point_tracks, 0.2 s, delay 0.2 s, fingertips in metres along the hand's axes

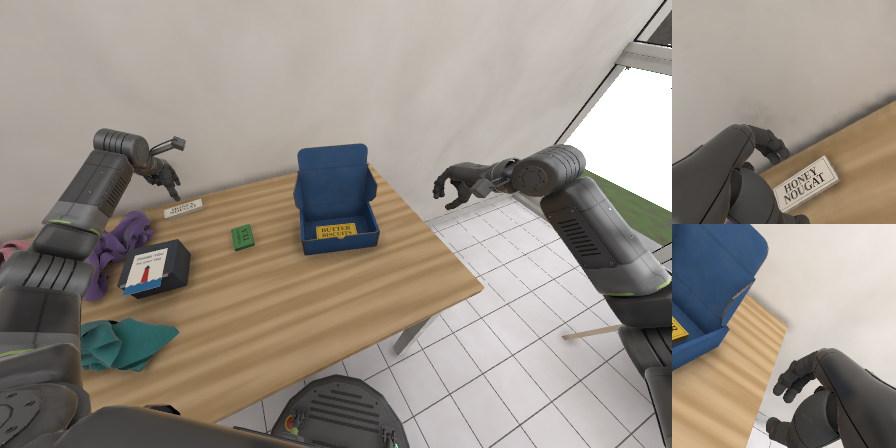R 280 -63 579, -6 53 85, -38 -80 47, 24, tips 15 28 125, 24 67 126, 6 66 126, -10 40 66, -22 39 60. L -503 -108 705, 2 67 74, 50 63 -59, 67, tips 15 -6 125, 24 -88 126, 6 -88 125, -10 -40 66, -21 -39 59. Base. Head 10 45. Camera 1357, -1 -67 -75
0: (470.4, 163.4, 0.477)
1: (449.2, 205.0, 0.569)
2: (438.9, 192.3, 0.589)
3 thumb: (0.015, 0.028, 0.125)
4 index: (0.024, 0.067, 0.126)
5 middle: (0.006, 0.066, 0.126)
6 ring: (-0.010, 0.040, 0.066)
7 little: (-0.022, 0.039, 0.060)
10: (150.5, 154.1, 0.617)
11: (175.5, 196.4, 0.680)
12: (173.3, 181.3, 0.731)
13 thumb: (0.015, -0.006, 0.125)
14 index: (0.024, -0.088, 0.126)
15 middle: (0.006, -0.088, 0.125)
16 ring: (-0.010, -0.040, 0.066)
17 little: (-0.021, -0.039, 0.059)
base: (0.000, 0.000, 0.000)
head: (0.168, 0.781)

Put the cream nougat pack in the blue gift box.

0: (470.5, 163.4, 0.478)
1: (449.3, 205.0, 0.569)
2: (439.0, 192.3, 0.590)
3 thumb: (0.015, 0.027, 0.125)
4 index: (0.025, 0.067, 0.126)
5 middle: (0.006, 0.066, 0.125)
7 little: (-0.021, 0.039, 0.059)
10: (149.1, 157.1, 0.641)
11: (173.2, 197.7, 0.704)
12: (171.1, 182.7, 0.755)
17 little: (-0.021, -0.040, 0.059)
head: (0.165, 0.780)
